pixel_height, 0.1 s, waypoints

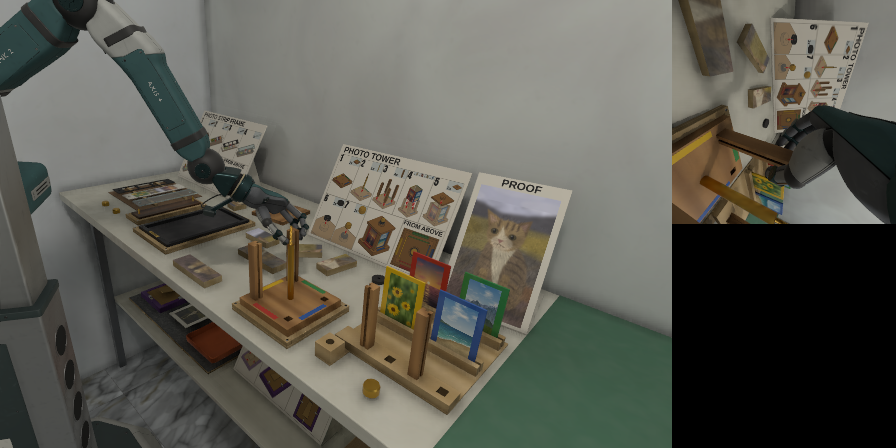R -80 394 849, 58 64 -50, 62 5 78, 34, tips 15 22 124, 21 71 125, 4 71 125. Base. Camera 535, 2 39 92, 100 -5 0

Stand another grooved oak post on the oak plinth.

R296225167500500500505t501498500i500503500m500503500 B500500500
